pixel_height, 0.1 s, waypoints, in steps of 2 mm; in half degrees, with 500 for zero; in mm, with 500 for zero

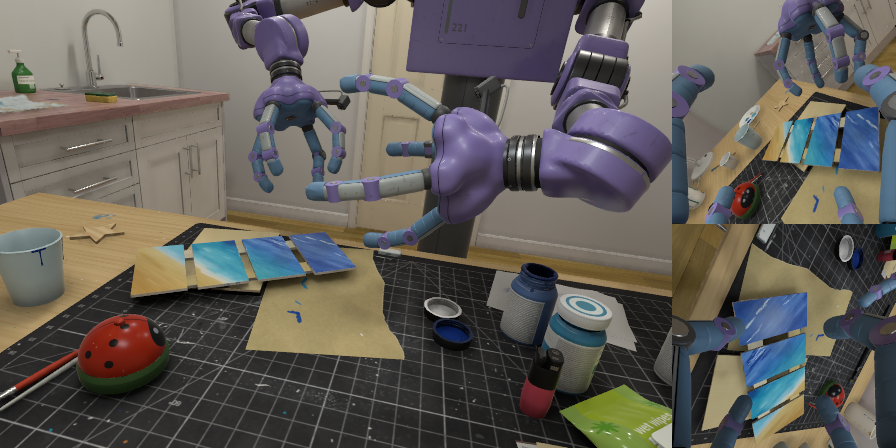R -54 194 707, 20 83 -53, -48 -39 -79, 118, tips 0 -69 179, 69 0 178, 0 69 178, -69 0 179. L 46 129 526, -83 21 52, 52 -9 85, 191, tips 0 106 179, 105 0 179, 0 -105 179, -106 0 179. Camera 1124, 3 37 93, 100 -7 0

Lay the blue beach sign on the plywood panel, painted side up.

done
